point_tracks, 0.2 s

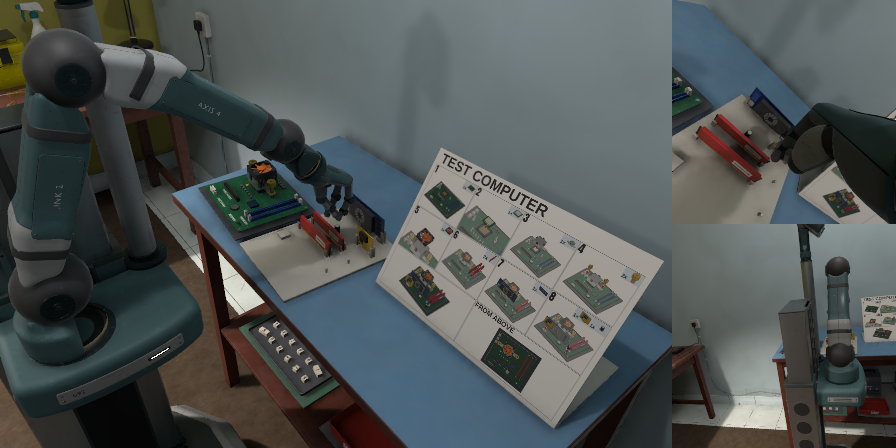R -6 -22 1096, 1 82 58, 83 -33 46, 0, tips 10 50 119, 19 35 118, 6 54 127. Base. Camera 735, 0 -81 -59
0: (331.5, 162.1, 1.027)
1: (328.2, 214.0, 1.092)
2: (336.1, 210.9, 1.101)
3: (0.010, 0.050, 0.119)
4: (0.019, 0.035, 0.118)
5: (0.006, 0.054, 0.127)
base: (0.000, 0.000, 0.000)

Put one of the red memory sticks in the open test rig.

3: (0.012, 0.062, 0.112)
4: (0.021, 0.035, 0.118)
5: (0.004, 0.044, 0.122)
base: (0.000, 0.000, 0.001)
